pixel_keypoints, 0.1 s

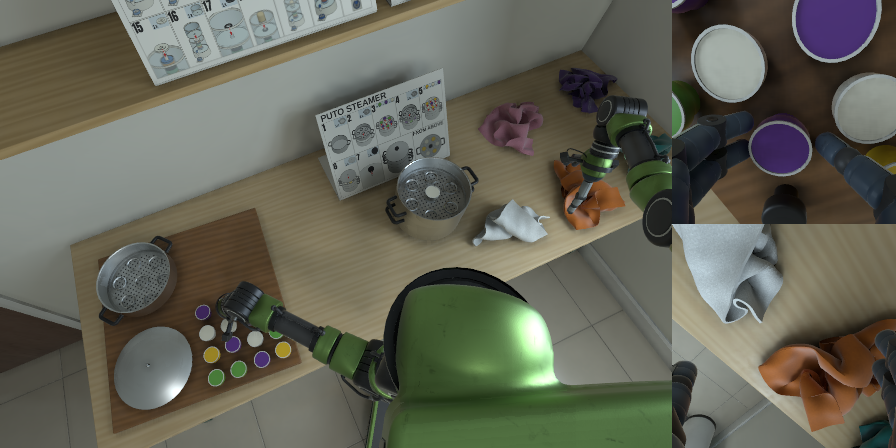R 655 -109 1074, 6 37 93, 21 -91 35, 126, tips 0 -75 146, 12 74 147, -12 74 147. L -247 268 1100, 13 45 89, -96 -16 22, 46, tips 0 32 145, 12 -30 147, -12 -31 147. Base. Camera 1131, -5 -43 -90

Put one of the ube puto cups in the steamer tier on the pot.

R757407500 L398623500404635499422641501t500498500i500503500m500502500 B500500500
